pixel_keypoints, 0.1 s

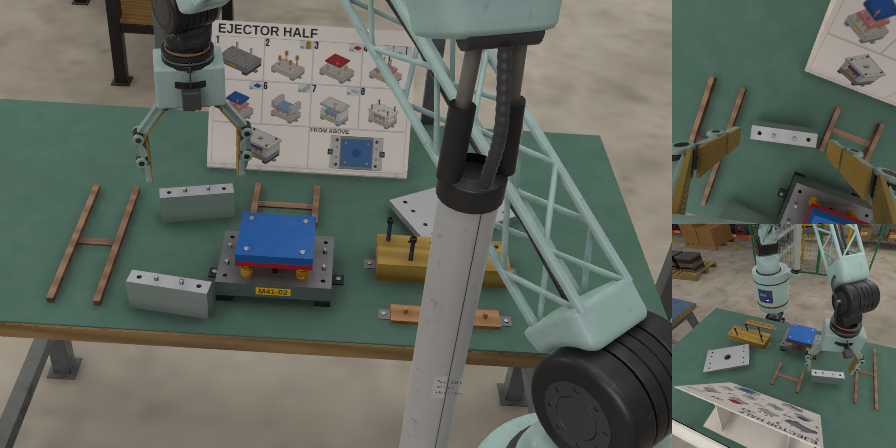R -264 -98 1644, -5 78 62, 98 -8 18, 156. Base. Camera 1069, 5 -78 -63

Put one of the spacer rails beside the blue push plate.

R356343501312429501406418502 B500500500
